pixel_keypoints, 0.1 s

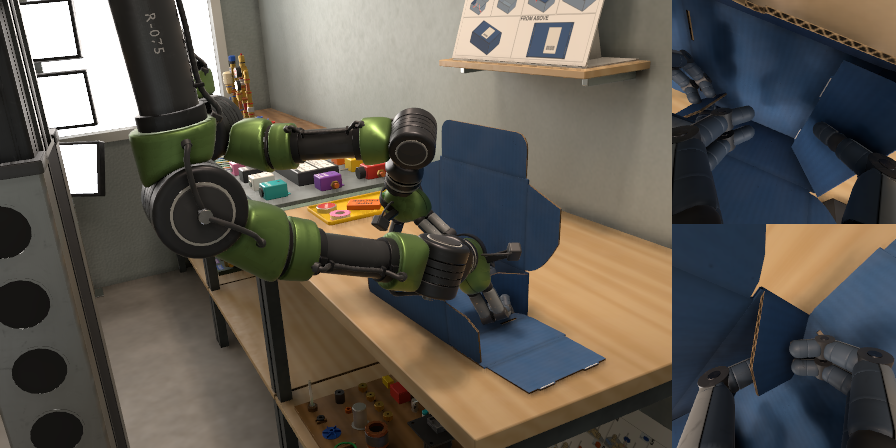R 272 123 1035, 60 54 60, -3 76 -65, 0, tips 0 -4 131, 12 14 122, -12 14 126. L 161 67 1101, 37 89 26, -61 2 79, 62, tips 0 40 138, 12 -39 140, -12 -39 140. Base. Camera 1301, -9 -94 -33

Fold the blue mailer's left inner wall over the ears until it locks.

R629567504661614503662625506t500516488i500498505m500496500 L560472497573559503616537523t500502500i500500500m500500500 B500500500
